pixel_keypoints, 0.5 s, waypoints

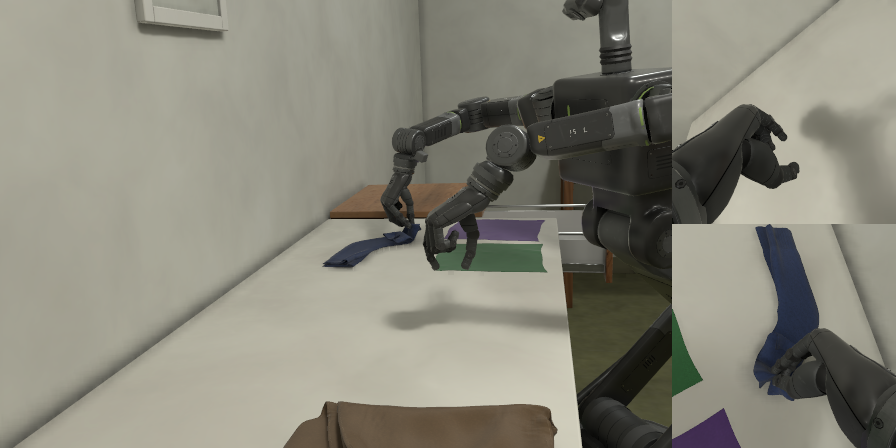R 197 -4 1821, 44 85 30, -86 49 -15, 0, tips 16 38 125, 25 50 126, 7 50 125, -10 43 56, -22 42 51. L 200 67 1155, 7 98 21, 99 -3 -17, 22, tips 16 -21 124, 15 -73 125, 6 -43 74, -10 -40 66, -21 -39 59. Base. Camera 1227, -7 -97 -21

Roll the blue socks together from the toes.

R550440500574492500565500499t504538480i493482491m497485491r500498501l500500500 L610455500625555500601556500t500500500i500500500m500500500r500500499l501500500 B500500500
